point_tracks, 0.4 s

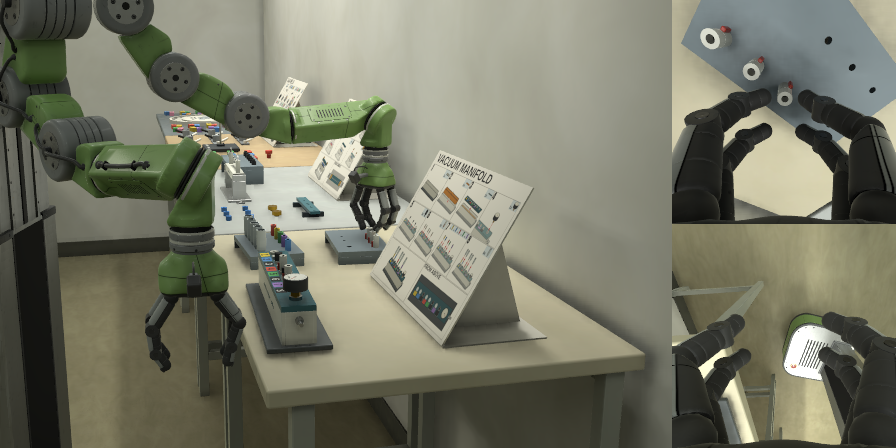R -192 178 1177, -1 97 23, -98 4 -20, 68, tips 18 -42 146, 18 42 146, -18 42 146, -18 -42 147. L 90 1 2010, -1 97 23, -75 -15 64, 23, tips 18 20 146, 18 -19 147, -18 -19 147, -18 20 147. Base. Camera 1384, 0 -97 -23
0: (192.1, 269.1, 1.149)
1: (227.0, 350.9, 1.186)
2: (162.3, 355.4, 1.168)
3: (0.018, -0.042, 0.146)
4: (0.018, 0.042, 0.146)
5: (-0.018, 0.042, 0.146)
6: (-0.018, -0.042, 0.147)
10: (374.2, 172.7, 1.982)
11: (366.3, 221.9, 2.023)
12: (380.6, 224.7, 1.996)
13: (0.018, 0.020, 0.146)
14: (0.018, -0.019, 0.147)
15: (-0.018, -0.019, 0.147)
16: (-0.018, 0.020, 0.147)
base: (0.000, 0.000, 0.000)

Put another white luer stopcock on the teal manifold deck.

0: (191.9, 269.1, 1.149)
1: (227.1, 350.9, 1.186)
2: (162.0, 355.5, 1.168)
10: (374.1, 175.8, 1.984)
11: (366.2, 224.8, 2.026)
12: (380.5, 227.7, 1.998)
13: (0.018, 0.020, 0.147)
14: (0.018, -0.020, 0.147)
16: (-0.018, 0.019, 0.146)
